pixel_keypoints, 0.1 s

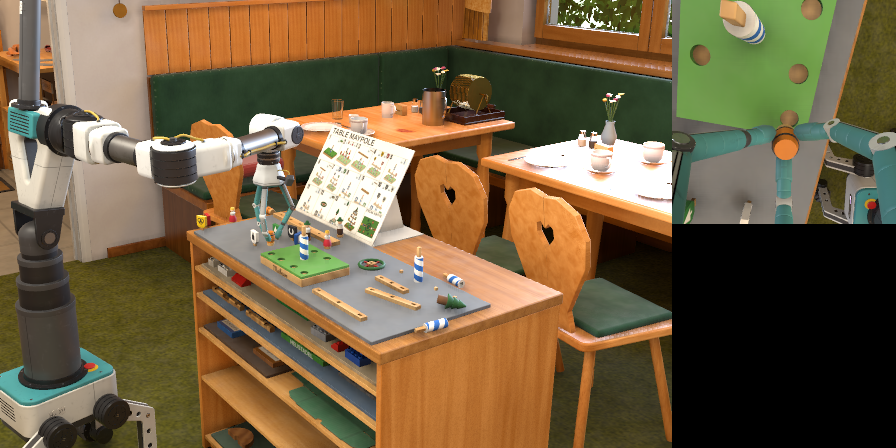R -175 30 2331, 0 95 33, -97 9 -24, 20, tips 0 -15 199, 15 8 199, -15 8 199. Base. Camera 1628, 0 -95 -32

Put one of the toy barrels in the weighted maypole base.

R434460498440522497430524499t500511496i485491494m515491494 B500500500
